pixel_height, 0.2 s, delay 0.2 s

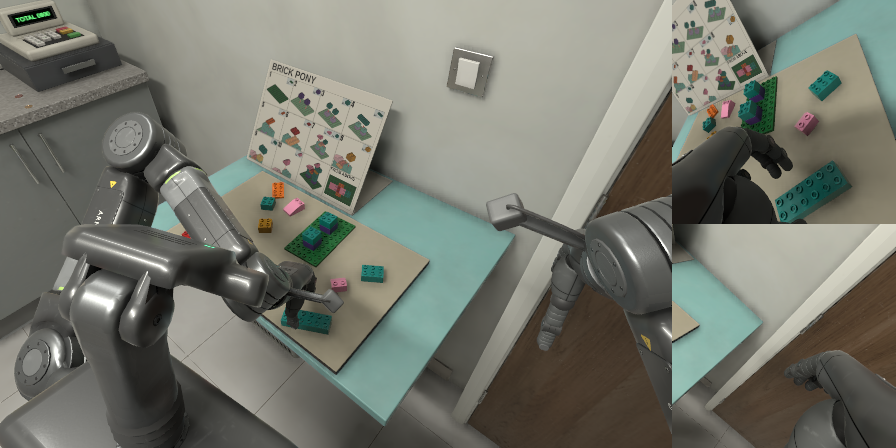R 258 386 267, 0 100 0, 53 0 85, 96, tips 15 -12 123, 21 106 124, 4 106 125, -13 107 122, -28 104 102. L -74 606 408, 0 100 0, -24 0 -97, 49, tips 14 -15 124, 24 -79 125, 7 -79 125, -10 -40 66, -21 -39 60. Base. Camera 681, -1 69 72, 100 1 0

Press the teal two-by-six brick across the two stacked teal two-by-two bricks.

R554300295500500500500 L304311058500499500501t500501500i500500500m500500500r500500500l500500500 B500500500
